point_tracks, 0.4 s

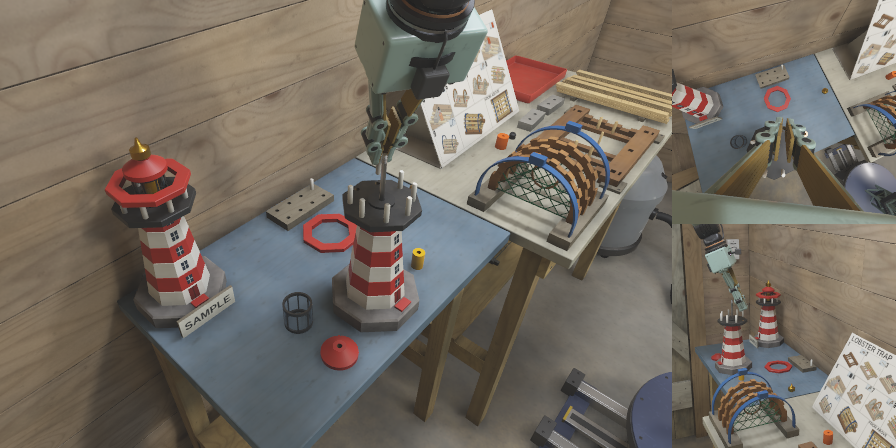R 68 -116 723, -12 47 88, 95 -20 24, 6. Camera 664, 0 -77 -64
0: (399.0, 89.1, 0.617)
1: (371.8, 147.1, 0.719)
2: (388.0, 144.3, 0.726)

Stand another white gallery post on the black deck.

0: (397.7, 93.3, 0.622)
1: (373.3, 150.4, 0.724)
2: (385.6, 148.2, 0.729)
